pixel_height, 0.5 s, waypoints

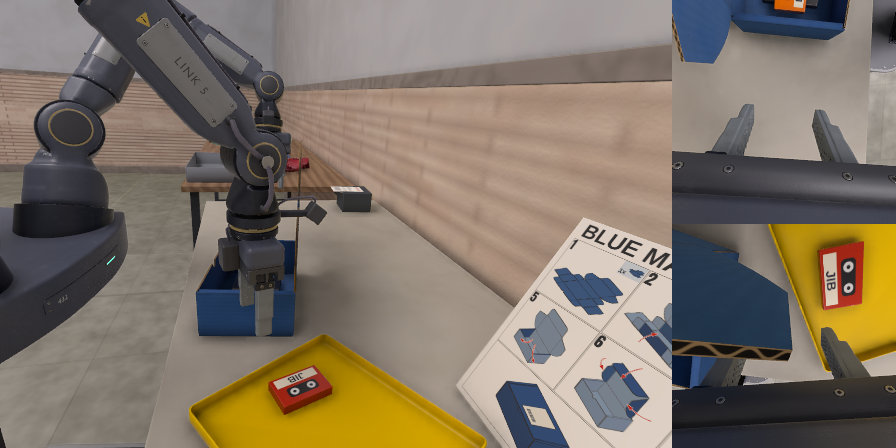R -99 296 467, 0 100 1, 47 1 -88, 72. L -158 205 893, 1 98 -21, -100 0 -8, 58. Base. Camera 397, 2 32 95, 100 -6 0

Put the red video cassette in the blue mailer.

R301345081500490499500 B500500500
